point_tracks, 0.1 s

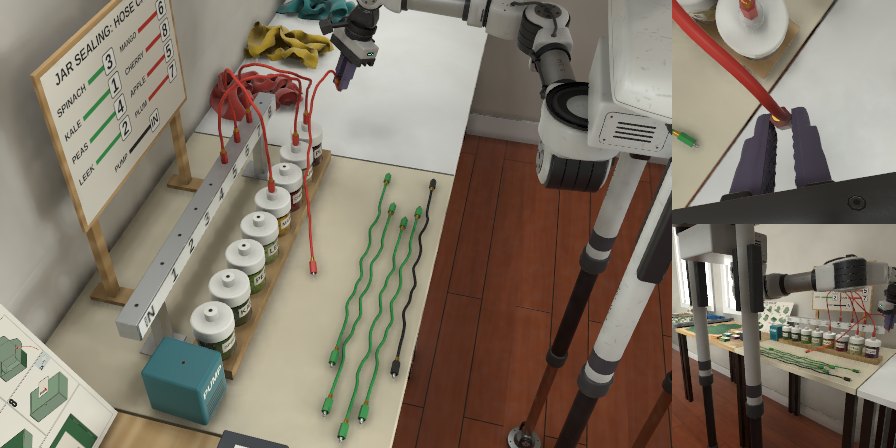R 12 -330 1646, -30 73 62, -55 -66 51, 13. Base. Camera 1896, 0 -73 -69
0: (356.7, 34.0, 1.572)
1: (344.3, 84.3, 1.637)
2: (336.2, 76.3, 1.654)
base: (0.000, 0.000, 0.000)

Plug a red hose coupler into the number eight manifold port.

0: (351.0, 21.8, 1.588)
1: (330.6, 70.6, 1.642)
2: (326.4, 65.9, 1.654)
